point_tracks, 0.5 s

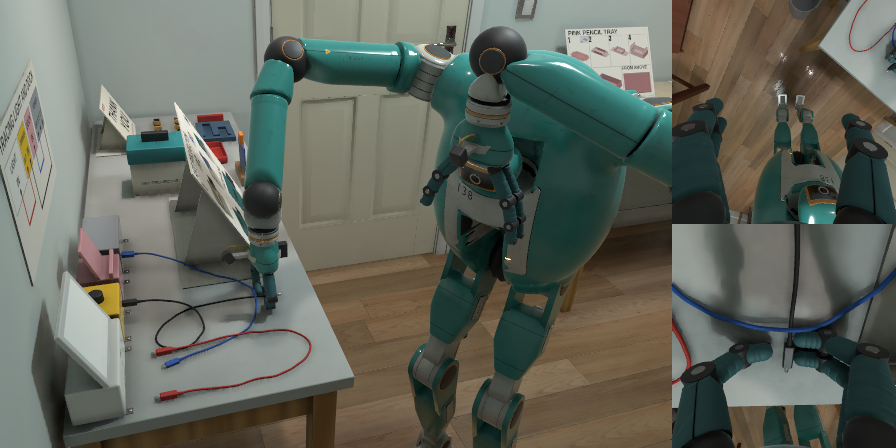R -145 156 1221, -3 86 51, -32 -49 81, 20, tips 0 -20 128, 12 17 130, -12 17 130. L 200 -15 878, -4 86 50, -75 -36 55, 126, tips 0 75 145, 12 -74 147, -12 -74 147. Base. Camera 757, 4 -86 -51
0: (263.3, 249.8, 1.161)
1: (267.2, 304.1, 1.205)
2: (263.0, 292.7, 1.237)
3: (0.000, -0.020, 0.128)
4: (0.012, 0.017, 0.130)
5: (-0.012, 0.017, 0.130)
10: (482.0, 137.4, 0.817)
11: (427.6, 196.4, 0.918)
12: (513.8, 230.5, 0.837)
13: (0.000, 0.075, 0.145)
14: (0.012, -0.074, 0.147)
15: (-0.012, -0.074, 0.147)
base: (0.000, 0.000, 0.000)

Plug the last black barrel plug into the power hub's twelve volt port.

0: (263.3, 250.9, 1.162)
1: (266.8, 304.1, 1.209)
2: (263.3, 294.6, 1.236)
3: (0.000, -0.015, 0.129)
4: (0.012, 0.014, 0.130)
5: (-0.012, 0.014, 0.130)
10: (482.0, 137.5, 0.817)
11: (427.5, 196.4, 0.918)
12: (513.7, 230.5, 0.837)
